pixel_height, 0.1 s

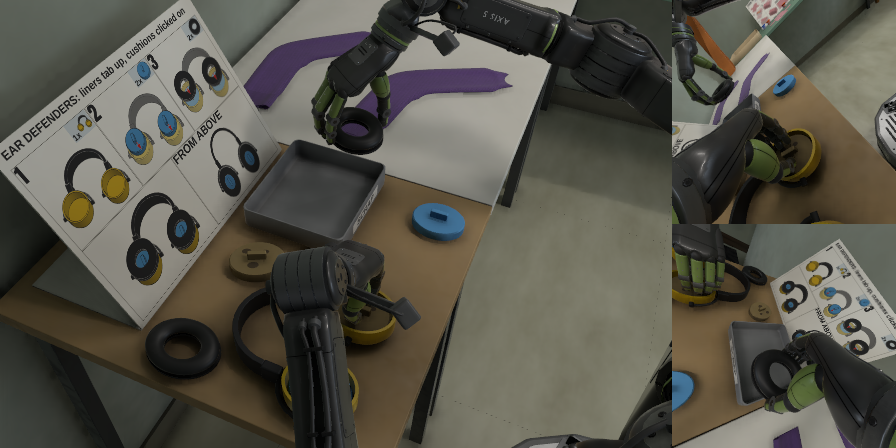R 36 631 815, 1 100 0, -91 1 -42, 76, tips 15 4 126, 21 94 126, 4 95 126, -13 91 122, -27 92 108. L 38 715 536, 3 99 10, -41 11 -91, 21, tips 15 -29 124, 21 -65 125, 4 -65 125, -13 -66 121, -28 -67 109. Camera 760, 0 72 69, 100 -1 0

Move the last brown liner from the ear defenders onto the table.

R356125129500500500485t501538496i499475500m501488500r501496500l500501499 L360305042500500500491t500496500i500505500m500505500r501505500l500505500
